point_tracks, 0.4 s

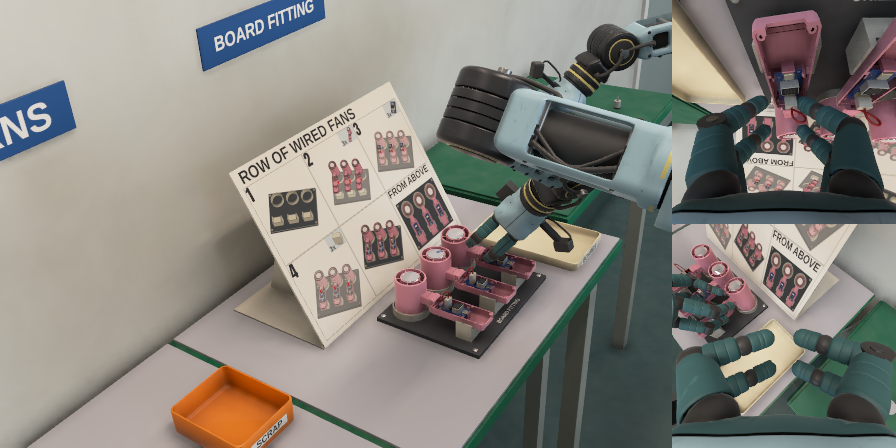R 323 -138 1354, -64 72 28, -17 -49 86, 16, tips 19 -16 109, 19 16 109, -19 16 109, -19 -16 109. L 251 30 1272, -38 49 79, -63 49 -61, 28, tips 19 20 130, 19 -24 131, -19 -23 131, -19 23 131. Base. Camera 752, -8 -86 -50
0: (568.3, 92.0, 1.320)
1: (522.7, 148.3, 1.338)
2: (515.1, 140.2, 1.369)
3: (0.019, -0.016, 0.109)
4: (0.019, 0.016, 0.109)
5: (-0.019, 0.016, 0.109)
6: (-0.019, -0.016, 0.109)
10: (529.1, 204.4, 1.178)
11: (479.5, 248.6, 1.257)
12: (494.4, 233.9, 1.287)
13: (0.019, 0.020, 0.130)
14: (0.019, -0.024, 0.131)
15: (-0.019, -0.023, 0.131)
16: (-0.019, 0.023, 0.131)
base: (0.000, 0.000, 0.000)

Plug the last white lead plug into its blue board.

0: (567.8, 92.2, 1.319)
1: (522.2, 148.5, 1.338)
2: (514.6, 140.4, 1.368)
5: (-0.019, 0.016, 0.108)
10: (544.7, 196.6, 1.138)
11: (491.5, 243.5, 1.216)
12: (508.2, 227.0, 1.249)
13: (0.019, 0.025, 0.132)
15: (-0.019, -0.022, 0.131)
